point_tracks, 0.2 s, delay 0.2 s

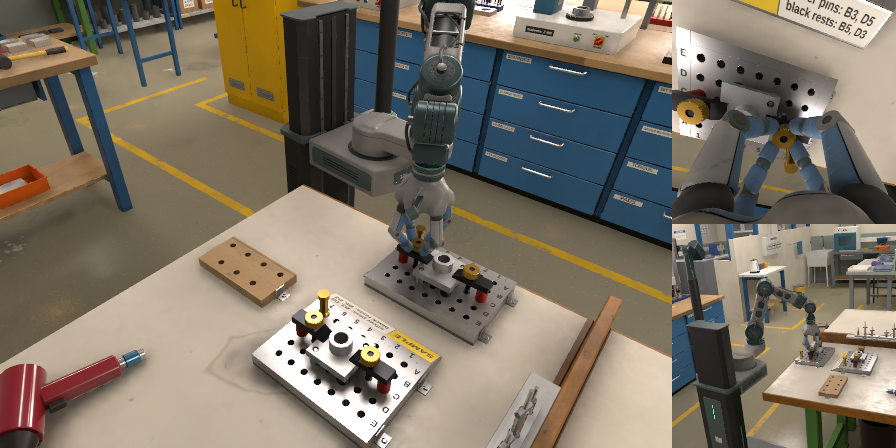R 168 36 971, 0 80 60, -38 -56 74, 27, tips 0 -23 156, 22 0 157, 0 23 157, -23 0 156. Base. Camera 703, 0 -80 -60
0: (424.2, 191.0, 0.899)
1: (423.4, 247.5, 0.954)
2: (411.9, 234.1, 0.988)
3: (0.000, -0.023, 0.156)
4: (0.022, 0.000, 0.157)
5: (0.000, 0.023, 0.157)
6: (-0.023, 0.000, 0.156)
base: (0.000, 0.000, 0.000)

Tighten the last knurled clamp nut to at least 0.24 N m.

0: (424.7, 188.9, 0.896)
1: (430.4, 244.0, 0.955)
2: (405.6, 233.7, 0.981)
3: (0.000, -0.027, 0.156)
4: (0.027, 0.000, 0.157)
5: (0.000, 0.027, 0.157)
6: (-0.028, 0.000, 0.156)
